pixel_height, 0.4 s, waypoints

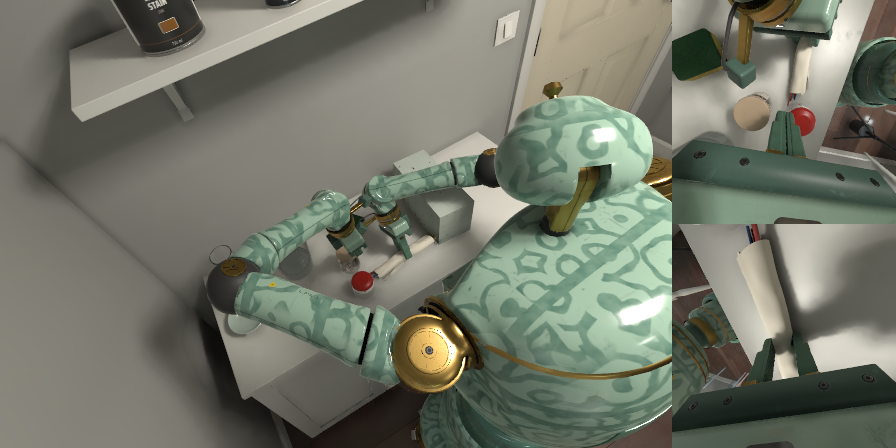R 30 912 604, 25 90 -36, -41 44 80, 26. L -95 804 554, 16 98 9, 47 1 -88, 0. Base. Camera 936, -15 77 62, 98 19 0

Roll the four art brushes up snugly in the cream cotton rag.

R404251023500500500498 L356249132500500500505 B500500500
